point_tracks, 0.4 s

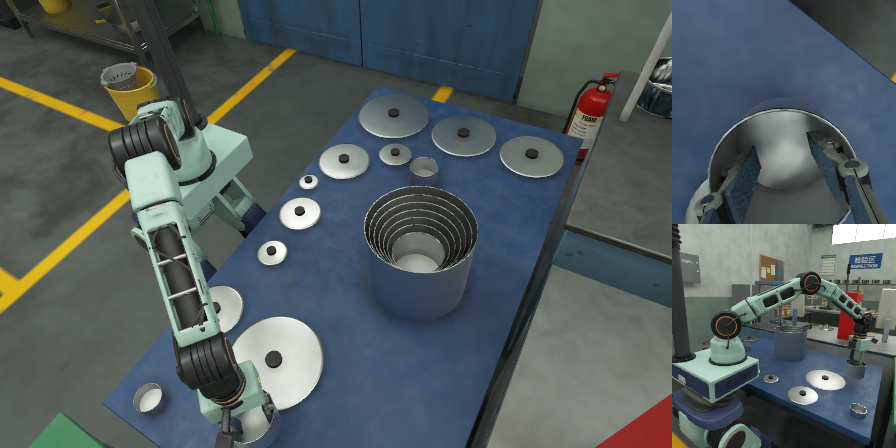R -161 377 863, 9 64 76, -94 31 -15, 54. Base. Camera 971, -9 -63 -77
0: (235.3, 397.2, 0.772)
1: (269.8, 411.4, 0.869)
2: (232.5, 426.0, 0.858)
base: (0.000, 0.000, 0.000)

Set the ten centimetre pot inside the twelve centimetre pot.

0: (268.7, 349.2, 0.768)
1: (299.4, 366.5, 0.869)
2: (262.9, 386.2, 0.850)
